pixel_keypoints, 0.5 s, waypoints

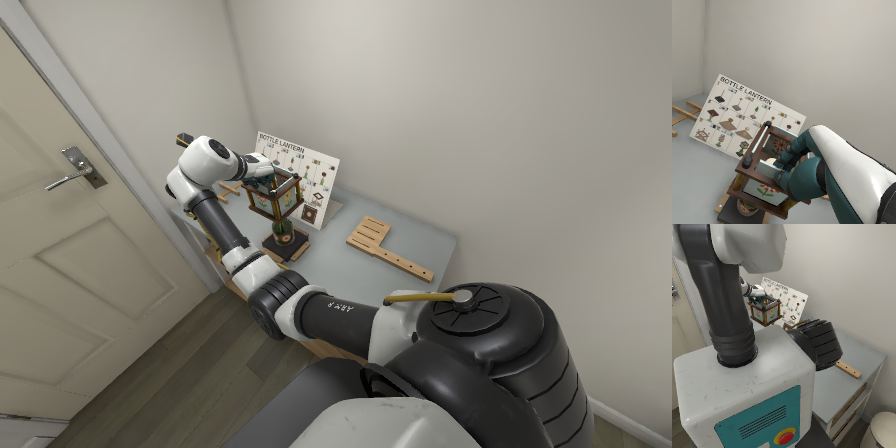R -223 -116 677, -12 45 88, 56 -71 44, 0, tips 15 40 123, 24 52 126, 6 52 125, -10 43 56, -22 42 51. Base. Head -41 46. Camera 1476, 1 -68 -73

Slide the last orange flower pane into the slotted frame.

R413395502419442502424436502t509545469i492471482m498479487r500500500l501499501 B500500500
